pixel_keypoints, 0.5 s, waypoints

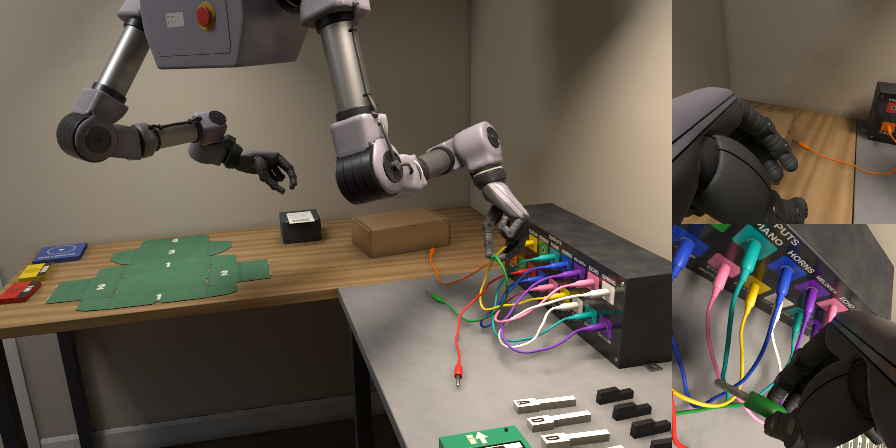R 317 60 1200, -33 94 1, 92 33 -21, 6, tips 14 35 124, 21 56 125, 5 55 125, -12 43 56, -28 40 51. L -124 -95 1517, 62 78 -11, -66 45 -60, 22, tips 15 -28 124, 22 -65 125, 5 -66 125, -11 -40 66, -27 -38 59. Base. Camera 596, -6 -95 -29

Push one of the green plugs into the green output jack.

R665450504656531541662536532t506535482i498480491m500486491r500499500l500499501 L421387500443448499457436502t500500501i500499500m500499499r500500500l500500500 B500499500
